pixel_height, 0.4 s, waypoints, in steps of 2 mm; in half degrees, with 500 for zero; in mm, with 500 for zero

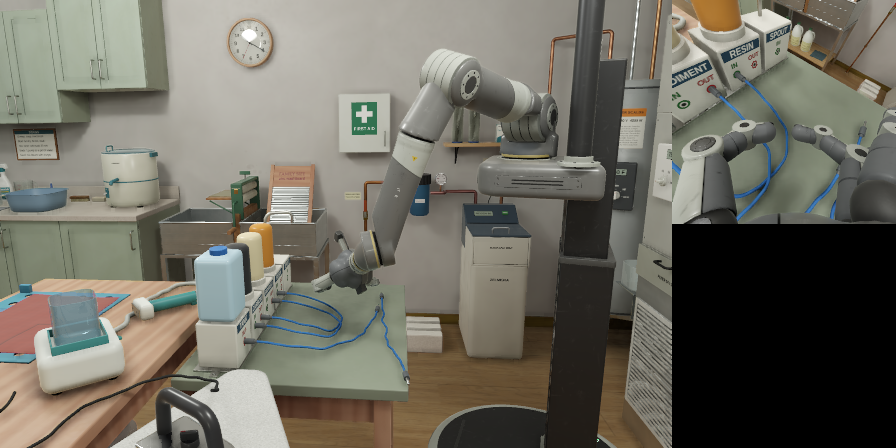R -16 452 1300, -38 56 74, 86 -8 50, 19, tips 0 -22 158, 30 125 157, 0 20 160, -30 123 159. Camera 1276, 0 21 98, 100 2 0

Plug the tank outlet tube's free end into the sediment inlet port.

R358287407489549494499t500500500i500499500m500501500r500502498
